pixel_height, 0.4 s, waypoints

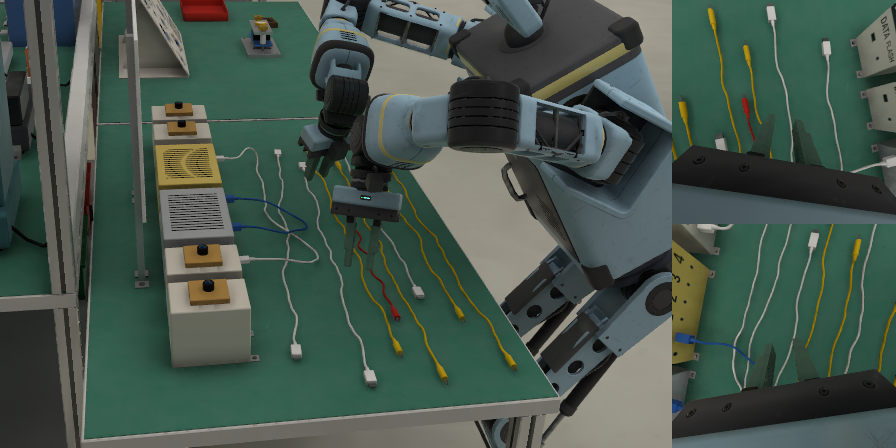R -2 785 1789, -24 91 35, 82 0 57, 26. L 75 782 1418, -9 90 -42, -98 -1 21, 26. Base. Camera 868, 2 45 89, 100 -5 0

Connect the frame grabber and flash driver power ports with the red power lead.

R351193062501547500500 L397282059500453500500 B500500500
